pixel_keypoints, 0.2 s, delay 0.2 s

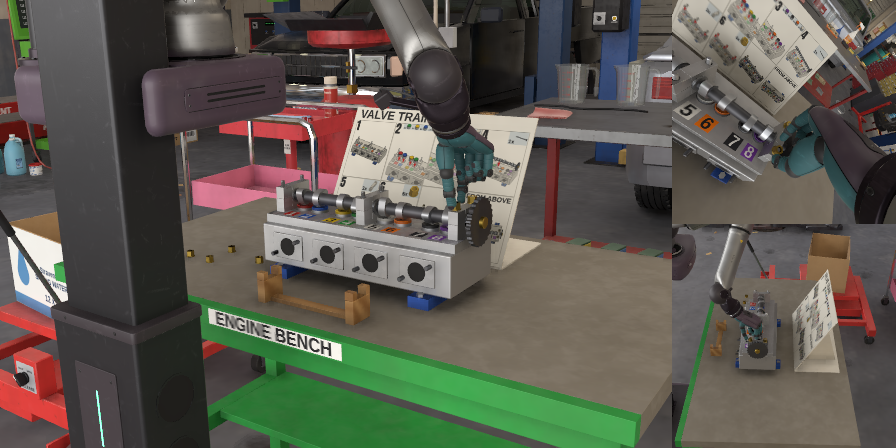R 198 -43 1318, 4 96 26, 52 -25 82, 13, tips 15 27 125, 15 67 126, 6 44 75, -10 40 66, -21 39 60. Base. Camera 499, -3 -96 -27

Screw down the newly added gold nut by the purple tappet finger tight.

R620351497625462500613458497t500500500i499500500m500501499r500500500l499500499 B500500500
